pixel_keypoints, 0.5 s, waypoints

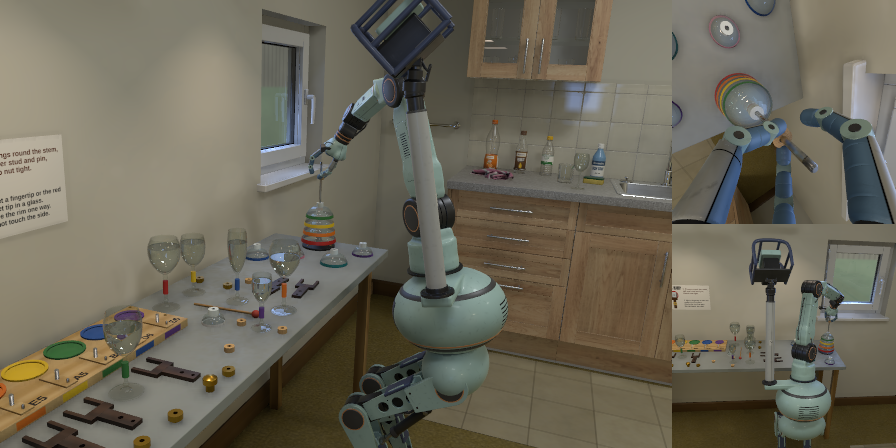R -60 -180 2074, -51 78 36, -35 -58 74, 27, tips 0 -6 146, 25 14 147, -26 15 147. Base. Camera 611, 4 -97 -24

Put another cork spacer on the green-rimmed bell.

R501416508484457511481449506t500504498i500500500m508494497 B500501500
